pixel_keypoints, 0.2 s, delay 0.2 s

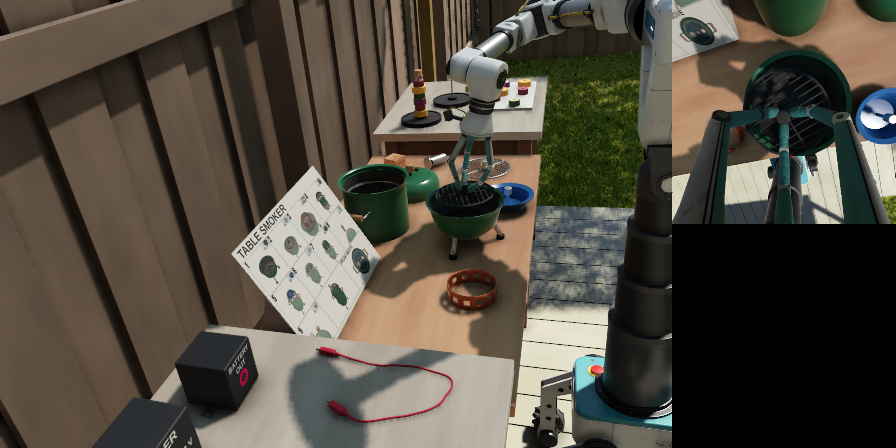R 336 -101 1525, -8 86 49, 90 -14 41, 17, tips 0 -15 198, 12 8 199, -13 8 199. Base. Camera 1578, -14 -87 -47

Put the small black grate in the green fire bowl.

R636372511623436513630435509t500520493i476482488m526483487 B500500500
